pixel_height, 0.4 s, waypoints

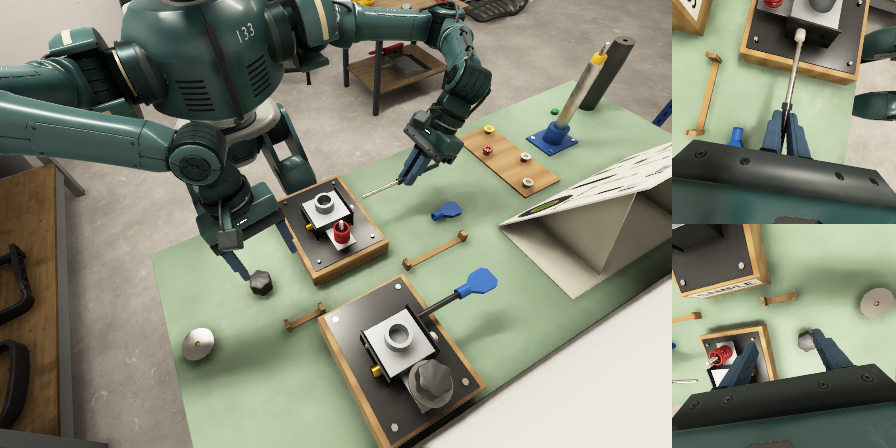R -136 472 287, 21 97 -14, -86 12 -50, 76. L 125 521 507, -43 87 -24, -46 1 89, 9. Base. Camera 606, -4 80 60, 100 5 0

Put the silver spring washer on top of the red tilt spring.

R199314095518547515500 L387177063501500501491 B500500500
